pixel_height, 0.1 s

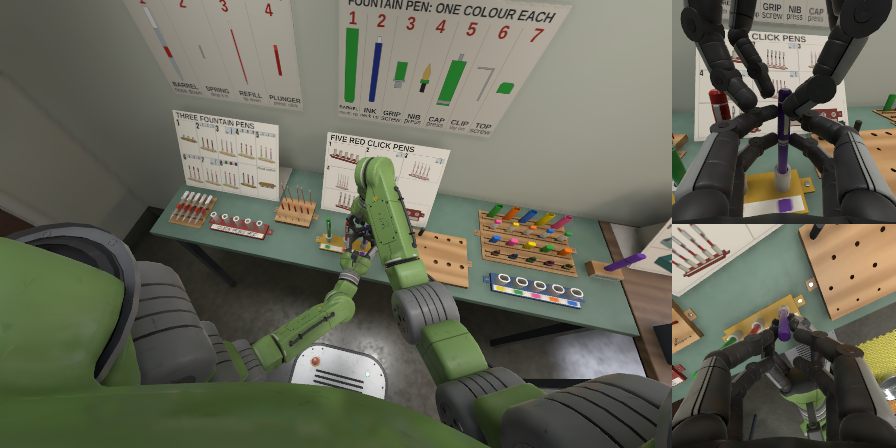R 89 691 398, 0 100 0, 78 0 -63, 21, tips 18 -19 147, 18 19 146, -18 18 147, -18 -19 146. L 100 737 408, 36 2 93, 93 0 -36, 11, tips 19 14 146, 18 -13 146, -18 -14 146, -18 13 145. Base. Camera 839, 0 86 52, 100 0 0

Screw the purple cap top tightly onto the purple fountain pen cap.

R366230149500446500499t500500500i500500500m500500500r500500499 L365233102500500500489t500495498i500508497m500509496r500492497 B500500500
